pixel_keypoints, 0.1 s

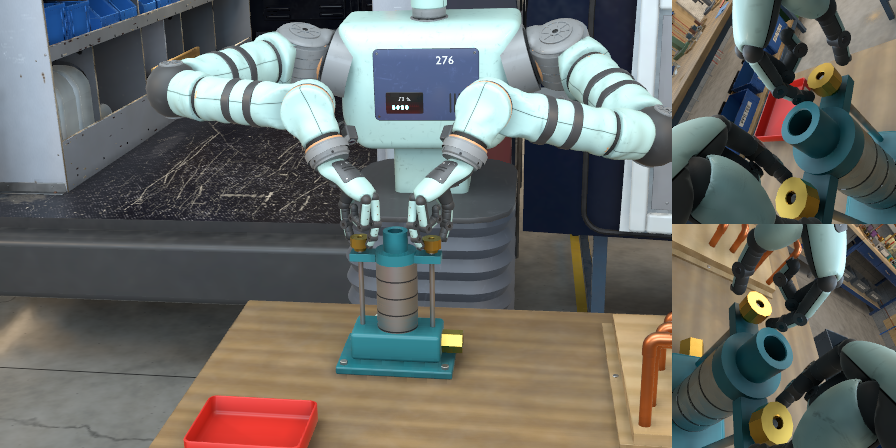R 34 19 1433, 3 94 33, 61 24 -75, 20, tips 13 17 104, 12 62 105, 5 37 54. L 137 21 1413, 5 94 33, 79 -24 56, 19, tips 14 -18 104, 12 -62 105, 6 -37 54. Base. Camera 673, -4 -95 -32

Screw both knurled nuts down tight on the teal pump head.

R520399500509516495536521503t500499500i500500500m500499505 L592399498599513504588528493t500502500i500500500m500500505 B500500500
